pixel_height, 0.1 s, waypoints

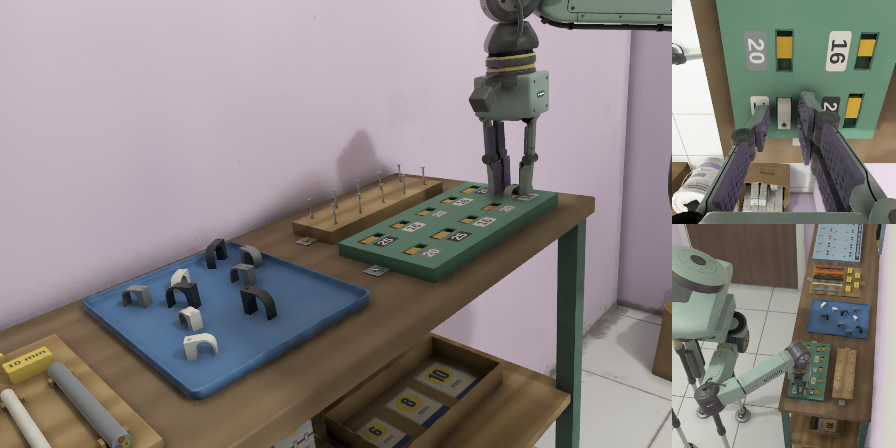R 224 228 742, 0 100 0, -69 0 72, 28. Base. Camera 268, -4 33 94, 99 13 0

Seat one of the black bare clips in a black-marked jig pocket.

R511170053500500500500 B500500500
